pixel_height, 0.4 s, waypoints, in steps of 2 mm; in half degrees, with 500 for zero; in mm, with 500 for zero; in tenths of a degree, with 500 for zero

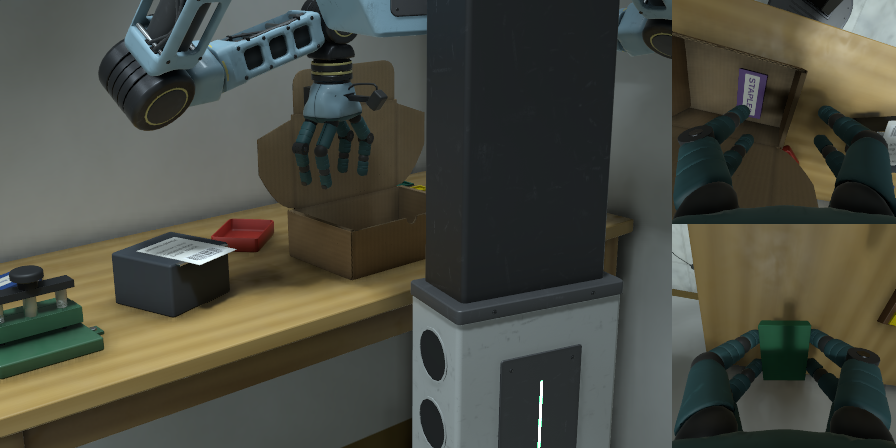R 316 363 1654, 0 100 1, -75 -1 66, 45, tips 19 -30 131, 19 31 131, -19 31 131, -19 -31 131. L -9 323 1375, 1 100 1, -61 1 -79, 71, tips 19 43 131, 19 -44 131, -19 -43 131, -19 43 131. Base. Camera 1274, -1 28 96, 100 2 0

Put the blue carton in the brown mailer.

R496139476498458500485t500507499i500487497m500487497r500512497 L275184476499453500501t500501500i500500500m500500500r500500500 B500500500
